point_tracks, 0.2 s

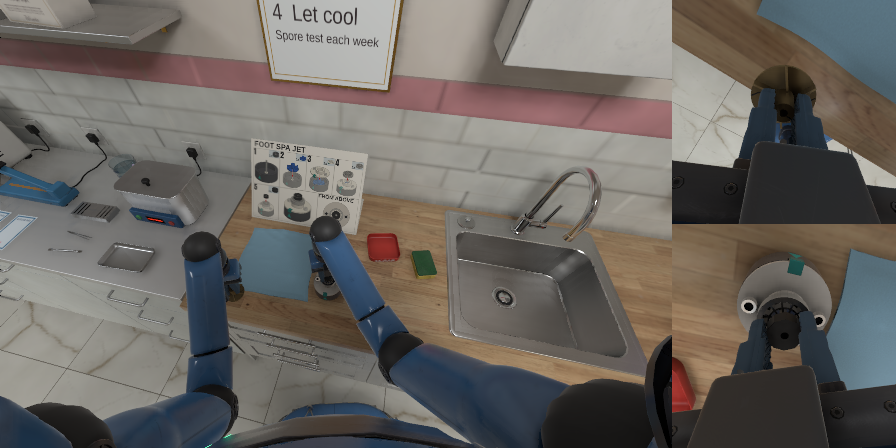R -25 156 837, 0 62 78, -98 17 -14, 27. L -300 186 788, -1 59 81, 98 -17 13, 17. Base. Camera 840, 0 -62 -78
0: (325.7, 253.0, 0.743)
1: (334.3, 272.5, 0.840)
2: (319.2, 275.6, 0.834)
10: (216.7, 268.5, 0.692)
11: (237.4, 286.3, 0.791)
12: (224.3, 288.9, 0.786)
base: (0.000, 0.000, 0.000)

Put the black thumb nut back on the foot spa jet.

0: (325.7, 253.1, 0.744)
1: (330.0, 273.8, 0.838)
2: (323.5, 274.5, 0.837)
10: (216.7, 268.5, 0.692)
11: (234.4, 286.9, 0.790)
12: (227.2, 288.3, 0.787)
